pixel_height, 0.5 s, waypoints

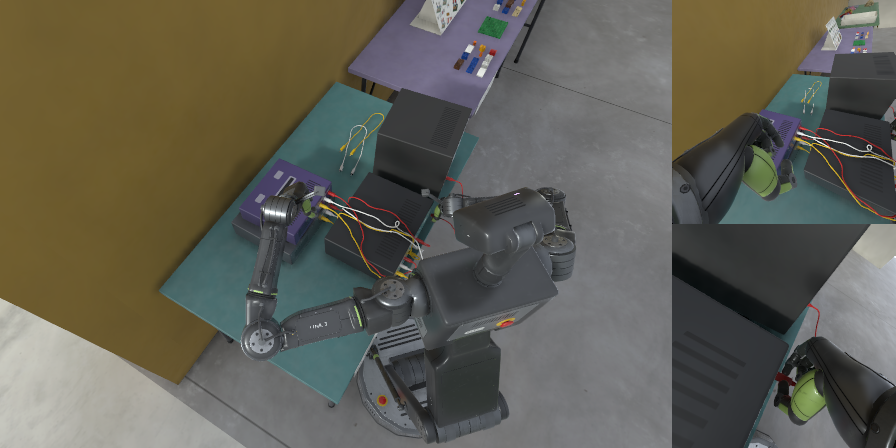R 378 1336 822, -24 97 -7, 47 18 86, 2, tips 17 34 106, 18 56 108, 6 45 63, -10 44 55, -22 42 51. L -69 972 637, 41 91 10, 25 0 -97, 11, tips 18 -29 106, 17 -65 107, 6 -43 74, -10 -40 66, -21 -39 60. Base. Camera 1391, 0 86 51, 100 0 0

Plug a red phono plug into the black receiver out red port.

R432216055500500500498t504518490i504483487m500500500r500500500l500500501 L312205418500500500501t500500500i500500500m500500500r500500499l500500500 B500500500
